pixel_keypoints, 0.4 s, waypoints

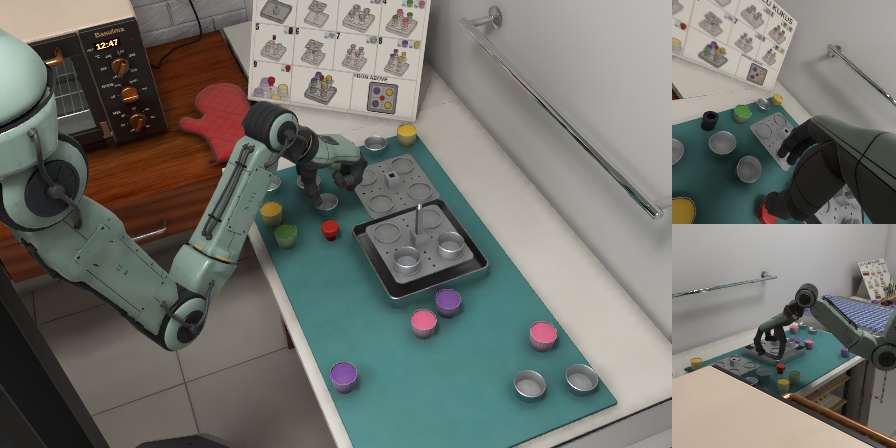R -7 -67 1404, 6 70 71, 78 -48 40, 55, tips 19 19 149, 31 93 150, 8 93 150, -13 48 79. Camera 1866, -6 -69 -72

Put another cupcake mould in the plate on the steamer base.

R483379537475460536500435535t500500500i500500500m500499500r500500500
